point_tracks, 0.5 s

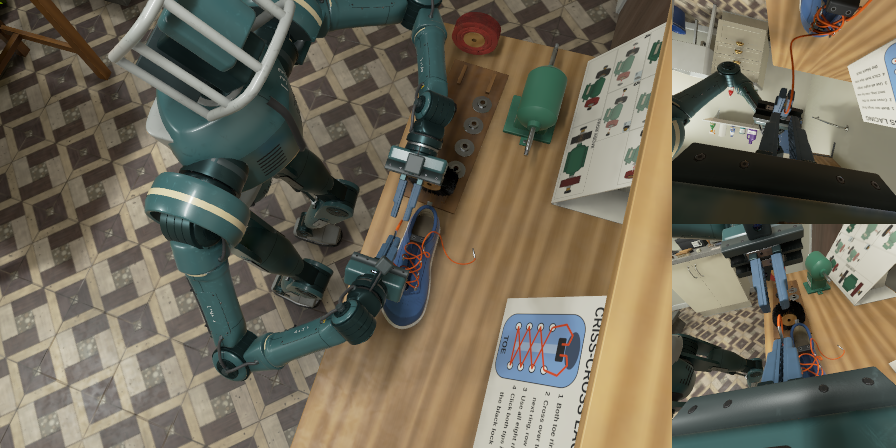R 113 38 1062, 39 -63 67, 92 31 -24, 2. L 128 -21 1040, -30 95 8, 92 31 -23, 14. Base. Camera 1252, -10 -32 -94
0: (370.7, 285.0, 0.982)
1: (386.5, 240.4, 1.065)
2: (397.0, 244.0, 1.060)
10: (419.3, 153.0, 1.031)
11: (408.7, 214.8, 1.036)
12: (392.1, 209.5, 1.044)
base: (0.000, 0.000, 0.000)

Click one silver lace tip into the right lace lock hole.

0: (370.9, 285.0, 0.983)
1: (387.3, 240.7, 1.065)
2: (396.7, 243.9, 1.061)
10: (418.6, 154.9, 1.031)
11: (408.0, 216.6, 1.037)
12: (391.4, 211.3, 1.045)
